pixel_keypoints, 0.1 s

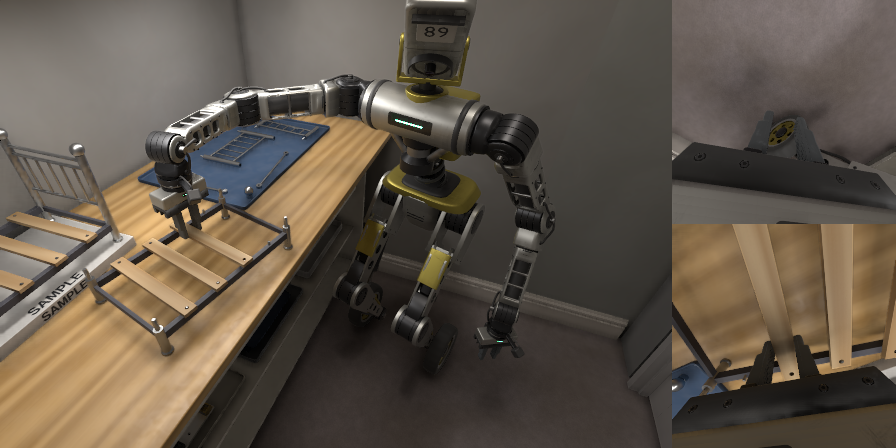R -340 12 886, -1 79 61, -56 50 -66, 28. L 487 420 1220, 0 79 61, -99 7 -10, 30. Base. Camera 1430, 0 -79 -62

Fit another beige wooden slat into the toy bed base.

R342444504359505493351512513 B500500500
